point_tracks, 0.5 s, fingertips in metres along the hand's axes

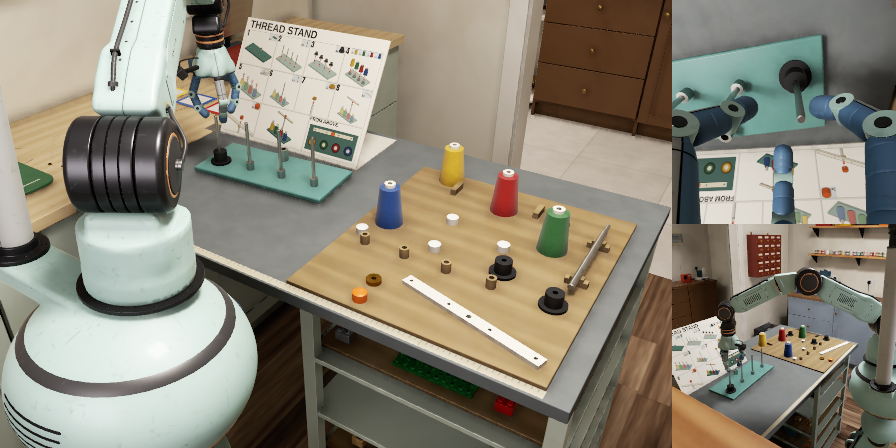R -260 -251 1476, 3 85 52, -36 -48 80, 48, tips 0 -32 146, 28 16 147, -27 15 146. Base. Camera 707, -2 -85 -53
0: (211.6, 58.2, 1.413)
1: (222.0, 116.1, 1.449)
2: (215.3, 105.9, 1.503)
3 thumb: (0.000, -0.032, 0.146)
4 index: (0.028, 0.016, 0.147)
5 middle: (-0.027, 0.015, 0.146)
base: (0.000, 0.000, 0.000)

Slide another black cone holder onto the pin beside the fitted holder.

0: (255.1, 55.1, 1.325)
1: (265.0, 117.0, 1.359)
2: (256.2, 106.0, 1.414)
5 middle: (-0.028, 0.016, 0.147)
